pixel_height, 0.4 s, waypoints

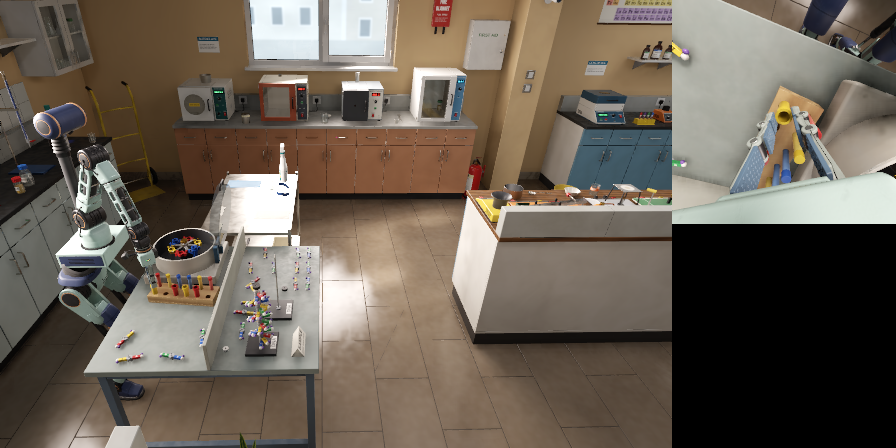R -852 1242 1560, 1 100 0, -59 0 81, 28. Base. Camera 1351, 1 51 86, 100 -1 0

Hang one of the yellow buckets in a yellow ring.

R152259215500500500494 B500500500
